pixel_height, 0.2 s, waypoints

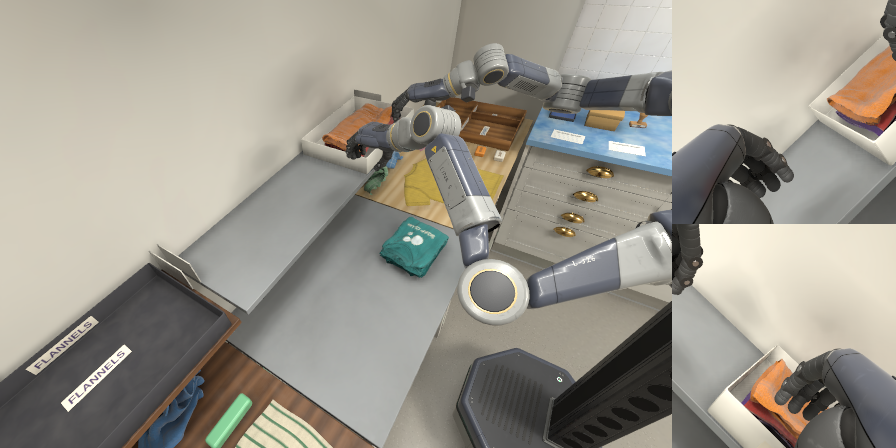R 159 469 837, -33 94 10, -89 -34 29, 44, tips 15 17 125, 21 76 126, 4 76 125, -12 77 122, -28 79 110. L 44 470 682, -23 94 25, 63 34 -69, 40, tips 15 -19 125, 21 -74 126, 4 -74 125, -12 -75 122, -28 -78 110. Base. Camera 978, -6 71 70, 100 8 0

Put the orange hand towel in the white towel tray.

R406123509500500500501t500500500i500499499m500500500r500499500l500500500 L369158508500500500501t500501499i500499500m500500500r500499500l500500500 B469554500
